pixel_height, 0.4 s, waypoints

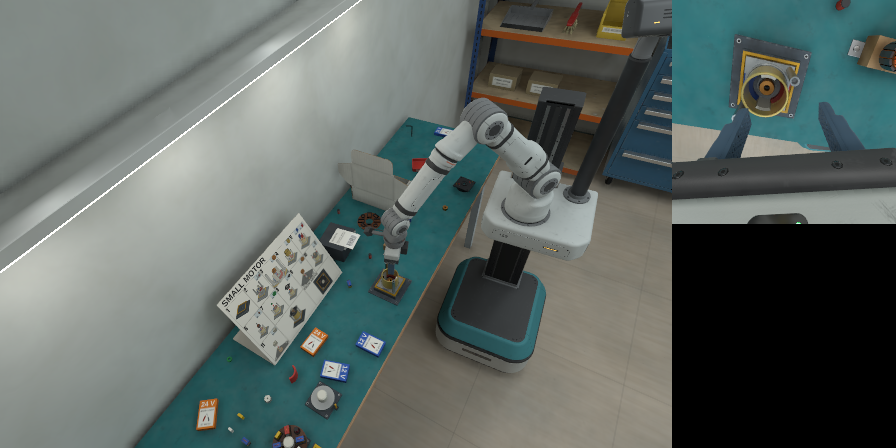R 74 1142 839, -3 100 7, 26 -6 96, 70. Base. Camera 1273, -8 74 67, 99 11 0

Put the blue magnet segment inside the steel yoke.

R400249141521442501492 B500500500
